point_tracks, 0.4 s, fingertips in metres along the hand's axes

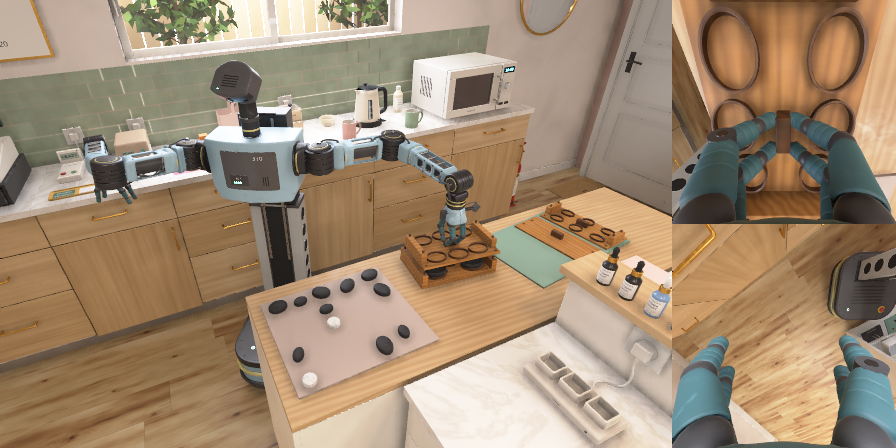R -865 -103 1581, 4 84 54, 99 5 -16, 112, tips 19 -66 131, 19 66 131, -19 66 131, -19 -66 131. L 391 54 1370, 4 84 54, 28 51 -81, 9, tips 19 12 131, 19 -14 131, -19 -14 131, -19 12 130. Base. Camera 916, -4 -84 -54
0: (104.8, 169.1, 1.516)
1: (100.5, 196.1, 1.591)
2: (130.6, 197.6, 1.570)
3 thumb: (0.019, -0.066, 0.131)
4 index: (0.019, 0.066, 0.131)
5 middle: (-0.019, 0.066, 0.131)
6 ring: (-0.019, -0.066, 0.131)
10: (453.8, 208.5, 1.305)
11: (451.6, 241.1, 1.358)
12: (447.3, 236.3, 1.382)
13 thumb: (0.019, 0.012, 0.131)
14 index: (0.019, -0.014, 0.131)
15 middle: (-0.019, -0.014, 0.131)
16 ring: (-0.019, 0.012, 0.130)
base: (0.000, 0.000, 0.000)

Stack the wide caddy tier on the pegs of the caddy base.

0: (104.7, 169.1, 1.516)
1: (100.4, 196.2, 1.591)
2: (130.5, 197.7, 1.571)
10: (452.6, 212.0, 1.314)
11: (449.9, 243.5, 1.371)
12: (447.0, 240.3, 1.387)
13 thumb: (0.019, -0.009, 0.121)
14 index: (0.019, 0.016, 0.113)
15 middle: (-0.019, 0.016, 0.113)
16 ring: (-0.019, -0.016, 0.114)
